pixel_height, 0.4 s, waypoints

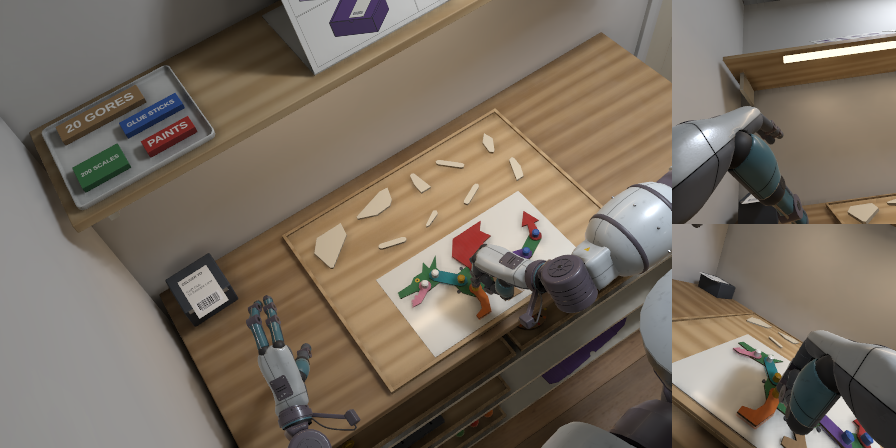R 103 1356 718, -28 94 17, -62 -31 72, 0, tips 30 54 100, 25 62 154, 8 54 93. L -296 1232 581, -9 40 91, 42 85 -33, 119, tips 22 14 152, 30 -130 154, 6 -130 154. Base. Camera 1402, -13 83 55, 99 16 0

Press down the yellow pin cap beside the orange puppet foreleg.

R478264061499500498500t500501500i500498500m500500500 L284326170500500500500i500500500m500500500 B500500500
